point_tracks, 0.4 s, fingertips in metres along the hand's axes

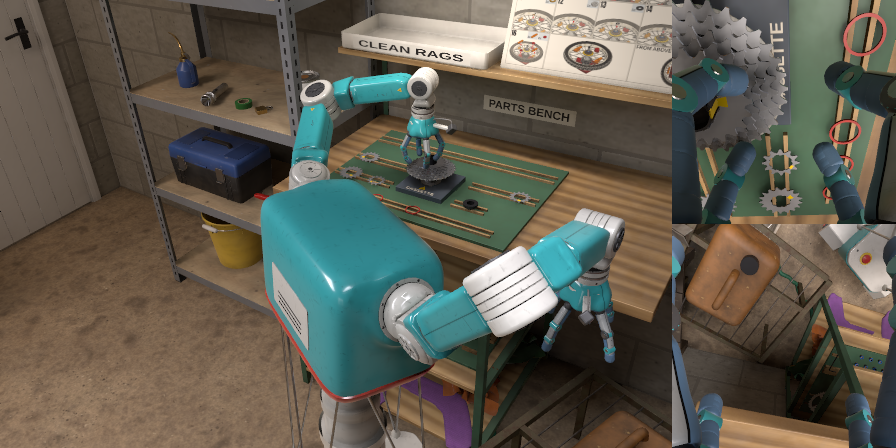R 437 193 1145, 7 83 55, -44 -47 77, 126, tips 0 -73 123, 72 0 123, 0 72 123, -72 0 123. L 238 -181 1744, 7 83 55, 11 54 -83, 61, tips 0 39 123, 35 0 123, 0 -35 124, -36 0 124. Base. Camera 1824, -7 -83 -55
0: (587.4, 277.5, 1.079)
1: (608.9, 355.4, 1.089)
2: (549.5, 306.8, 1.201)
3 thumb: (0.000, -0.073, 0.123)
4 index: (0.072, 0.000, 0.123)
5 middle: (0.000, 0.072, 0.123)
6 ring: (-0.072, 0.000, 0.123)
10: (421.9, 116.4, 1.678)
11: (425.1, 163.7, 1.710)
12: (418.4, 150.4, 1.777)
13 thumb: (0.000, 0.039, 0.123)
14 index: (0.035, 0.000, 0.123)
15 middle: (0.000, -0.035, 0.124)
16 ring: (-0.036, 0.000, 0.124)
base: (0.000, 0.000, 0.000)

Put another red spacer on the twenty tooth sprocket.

0: (587.5, 277.6, 1.079)
1: (609.1, 355.4, 1.089)
2: (549.7, 306.8, 1.201)
10: (411.9, 143.0, 1.642)
11: (415.2, 189.3, 1.681)
12: (409.0, 177.3, 1.735)
13 thumb: (0.000, 0.031, 0.122)
14 index: (0.026, 0.000, 0.121)
15 middle: (0.000, -0.026, 0.122)
16 ring: (-0.027, 0.000, 0.122)
